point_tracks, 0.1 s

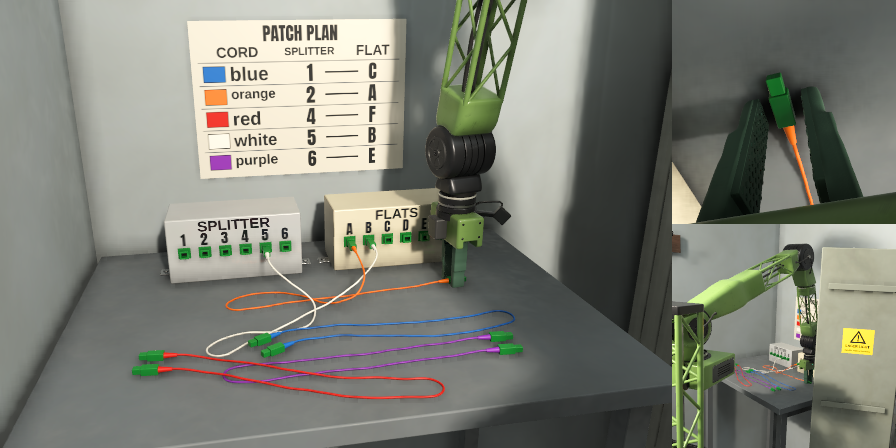R 209 106 1069, 1 95 32, 27 31 -91, 26. Base. Camera 444, -1 -95 -32
0: (455.0, 218.8, 1.030)
1: (445.9, 277.3, 1.090)
2: (457.2, 287.4, 1.048)
base: (0.000, 0.000, 0.000)

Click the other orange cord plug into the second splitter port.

0: (455.0, 218.7, 1.030)
1: (448.9, 280.0, 1.078)
2: (453.9, 284.4, 1.060)
